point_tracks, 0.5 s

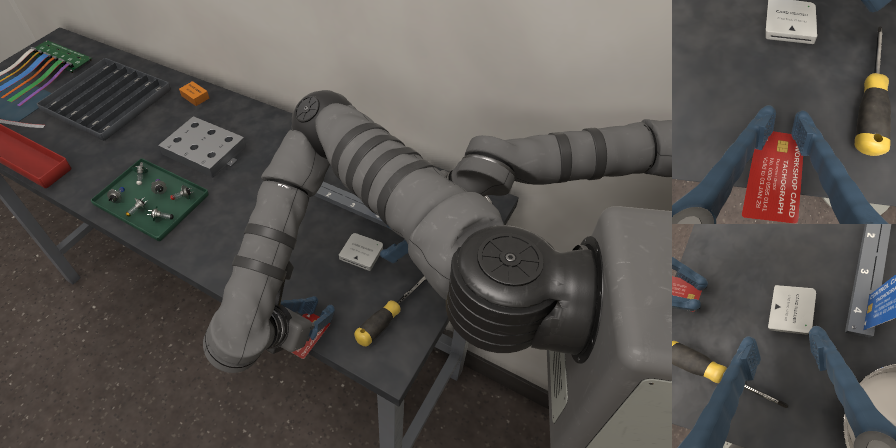R 108 28 1001, -50 46 73, 21 -75 62, 56. L -32 157 984, 43 -1 90, 84 38 -40, 20. Camera 868, -8 -64 -76
0: (434.5, 206.6, 0.913)
1: (390.4, 254.5, 0.977)
2: (396.2, 222.6, 1.024)
10: (283.3, 320.6, 0.876)
11: (326.7, 314.2, 0.976)
12: (308.6, 304.6, 0.992)

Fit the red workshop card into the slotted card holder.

0: (434.2, 206.6, 0.913)
1: (390.2, 254.5, 0.977)
2: (396.0, 222.7, 1.025)
10: (281.2, 324.1, 0.875)
11: (324.8, 317.6, 0.975)
12: (306.7, 307.9, 0.991)
